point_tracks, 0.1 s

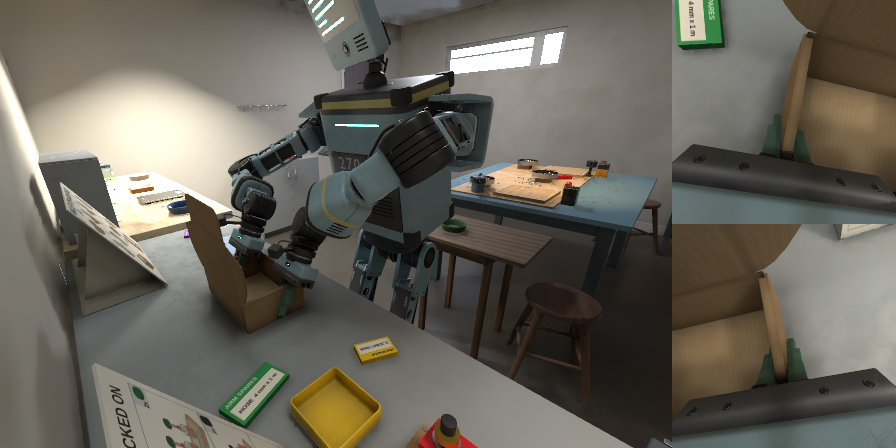R -288 143 859, -36 93 0, -65 -25 71, 10. L -130 197 707, -35 94 0, -65 -24 72, 9. Base. Camera 455, -4 -93 -36
0: (248.2, 233.8, 0.859)
1: (235.3, 275.5, 0.848)
2: (231.0, 271.6, 0.870)
10: (296.9, 259.3, 0.707)
11: (275.7, 305.1, 0.717)
12: (282.2, 310.6, 0.696)
base: (0.000, 0.000, 0.000)

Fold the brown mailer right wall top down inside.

0: (250.1, 240.0, 0.869)
1: (236.1, 281.0, 0.856)
2: (231.8, 277.2, 0.876)
10: (297.9, 262.5, 0.714)
11: (277.2, 309.0, 0.716)
12: (281.7, 312.7, 0.702)
